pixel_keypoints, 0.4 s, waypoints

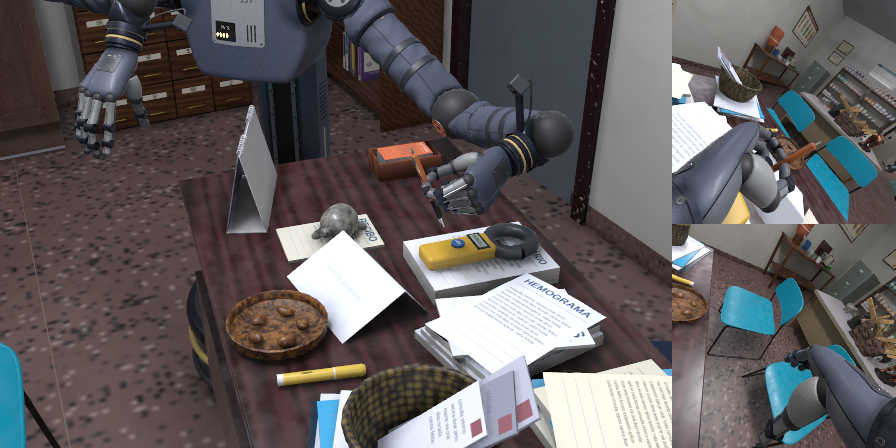R -347 -145 1351, 4 86 51, -38 49 -79, 96, tips 15 -12 123, 21 106 124, 4 106 125, -13 107 122, -28 104 102. L 126 -55 1239, -93 19 31, 15 -55 82, 0, tips 18 -37 106, 19 -55 107, 7 -45 63, -10 -43 56, -22 -42 51. Camera 1527, -4 -86 -51

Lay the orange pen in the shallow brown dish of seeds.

R276262500 L586398450525464466524475466t500488495i504516486m500501500r500501500l501500500
